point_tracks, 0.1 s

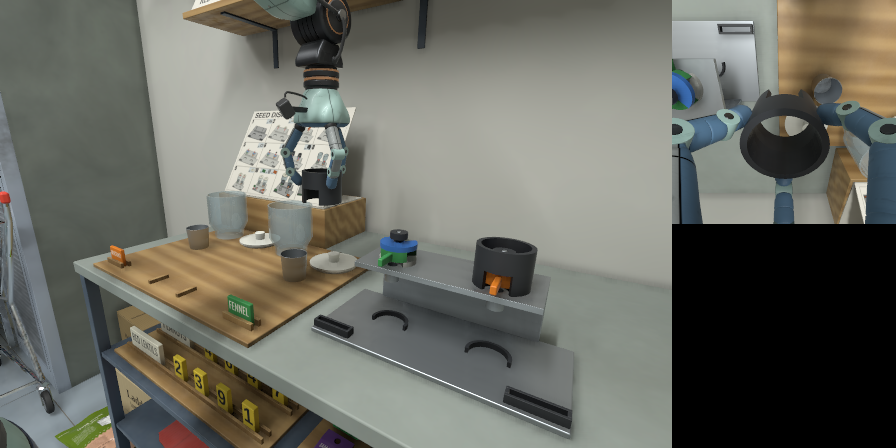R -25 -81 606, 0 96 26, -42 -24 88, 65, tips 0 -40 144, 36 20 144, -36 20 145. Base. Camera 311, 0 -96 -26
0: (320.6, 107.2, 0.575)
1: (330.9, 181.1, 0.569)
2: (312.5, 175.2, 0.644)
3: (0.000, -0.040, 0.144)
4: (0.036, 0.020, 0.144)
5: (-0.036, 0.020, 0.145)
base: (0.000, 0.000, 0.000)

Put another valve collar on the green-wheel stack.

0: (348.5, 101.7, 0.539)
1: (358.0, 179.8, 0.539)
2: (339.0, 175.0, 0.600)
3: (0.000, -0.024, 0.140)
4: (0.015, 0.009, 0.138)
5: (-0.015, 0.009, 0.138)
